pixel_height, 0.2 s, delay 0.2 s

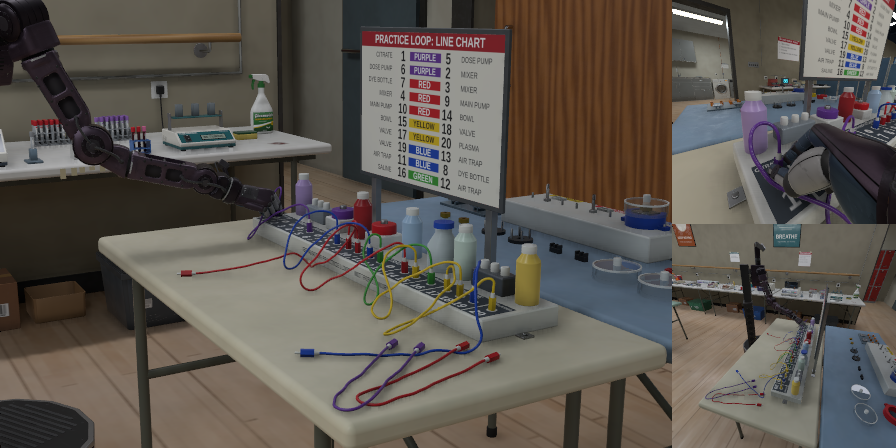R -152 472 2180, 39 72 57, 91 -20 -37, 0, tips 22 38 101, 13 53 107, 5 38 53, -9 36 47, -18 35 43. Base. Camera 526, 0 22 97, 100 0 0

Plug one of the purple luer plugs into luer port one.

R273213051500500501500t497515493i506471485m500499501r500500501l500500500 B500500500
